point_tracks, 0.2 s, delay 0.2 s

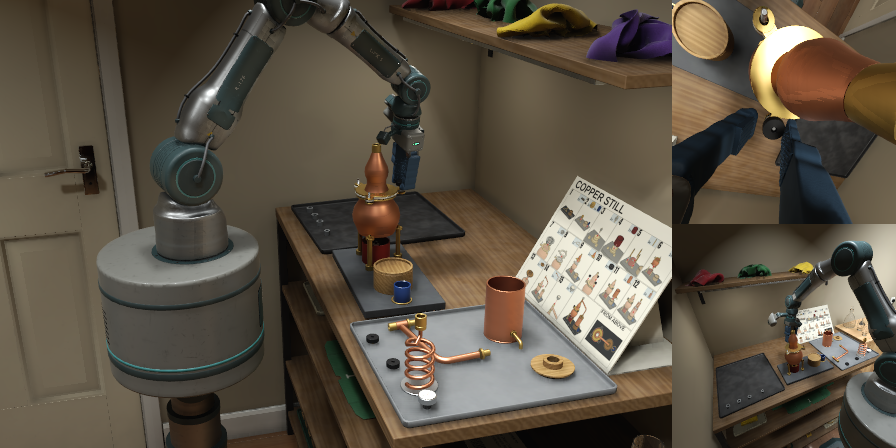R 158 -113 1939, -6 85 53, -38 -51 77, 34. Base. Camera 825, -2 -93 -36
0: (403.6, 133.9, 1.876)
1: (403.4, 182.7, 1.918)
2: (393.8, 172.7, 1.960)
base: (0.000, 0.000, 0.000)

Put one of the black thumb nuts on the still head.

0: (402.7, 133.9, 1.878)
1: (402.6, 182.6, 1.921)
2: (392.9, 172.6, 1.962)
